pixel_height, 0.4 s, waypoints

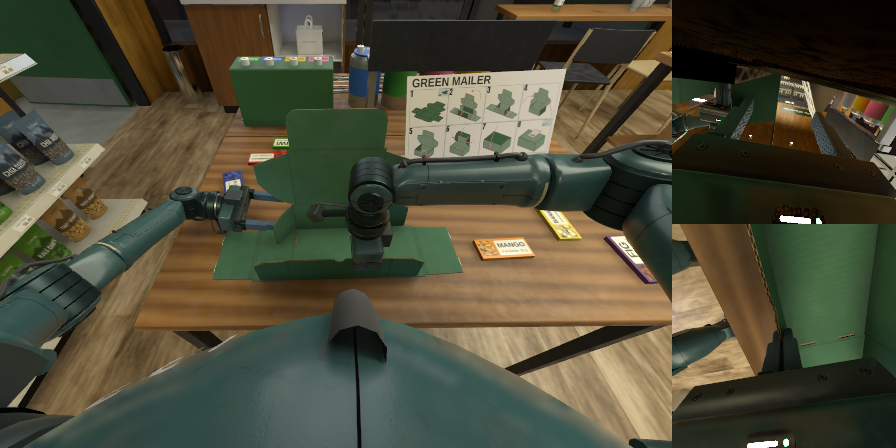R 49 448 272, 0 100 1, -2 -1 100, 3. L -145 463 427, 99 15 1, -1 0 100, 82. Base. Head 3 50. Camera 516, 0 77 64, 100 0 0

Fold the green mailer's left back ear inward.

R360264061498501501497 L290213052500500500480 B500500500 E500500
